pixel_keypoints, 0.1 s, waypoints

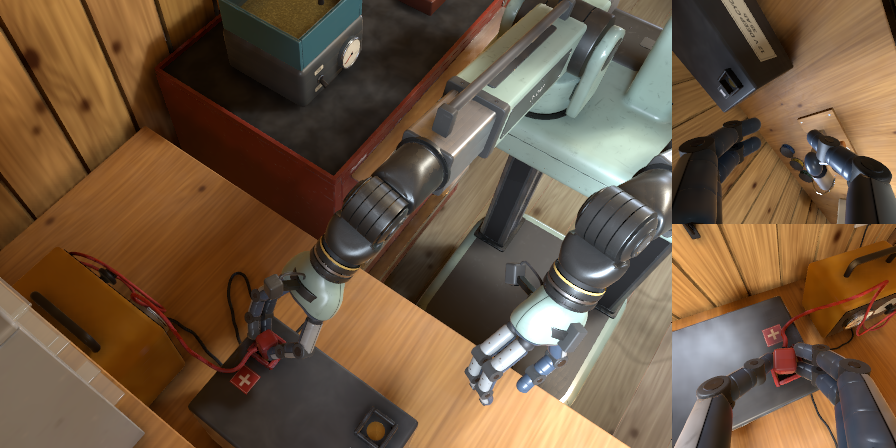R -88 153 838, -54 69 47, -55 -72 43, 18, tips 0 -17 145, 12 18 146, -12 19 146. L 205 194 764, -32 79 52, 88 4 47, 50, tips 0 34 145, 12 -33 146, -12 -33 146. Camera 1030, 0 -51 -86

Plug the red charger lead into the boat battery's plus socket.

R484597498436686507430664500t500515493i500486495m500486495 L715630501686733500646741502t500500500i500500500m500500500
